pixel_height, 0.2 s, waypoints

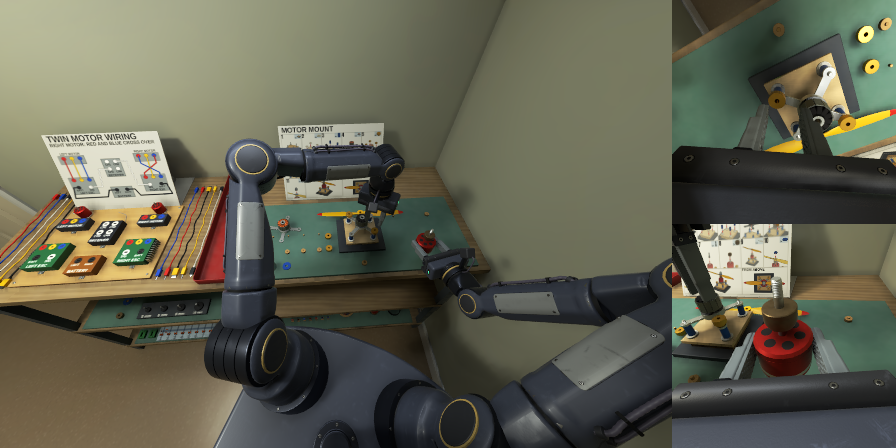R 276 585 388, -26 26 93, 96 0 27, 57. L 123 564 462, -1 100 0, -90 -1 44, 34. Base. Head 20 52. Camera 717, 0 79 62, 100 0 0

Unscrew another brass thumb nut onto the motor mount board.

R424241133500500500490 L375221141500520500500 B500500499 E495499
